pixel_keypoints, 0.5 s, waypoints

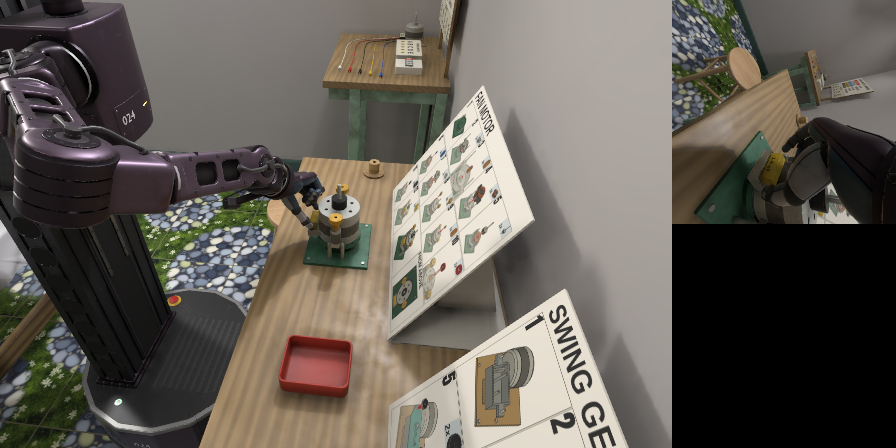R -46 -18 826, 49 71 50, 12 -63 77, 32, tips 12 9 104, 12 70 106, 5 37 62, -8 34 55, -18 33 49. Base. Camera 578, 0 -78 -63

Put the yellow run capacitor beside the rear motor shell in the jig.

R414355445450447451455425447t500500500i500501500m500500500r500500501l501500500 B500500500
